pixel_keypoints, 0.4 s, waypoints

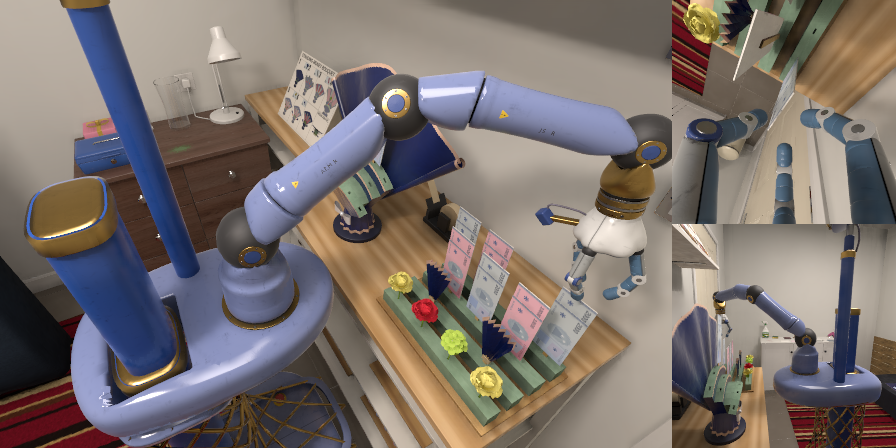R 426 105 623, 8 84 53, 89 -30 35, 39, tips 0 -28 146, 24 14 146, -24 14 146. Base. Camera 754, -2 -76 -65

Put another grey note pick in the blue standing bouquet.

R773501502738601501763580503t500500500i500500500m500500500
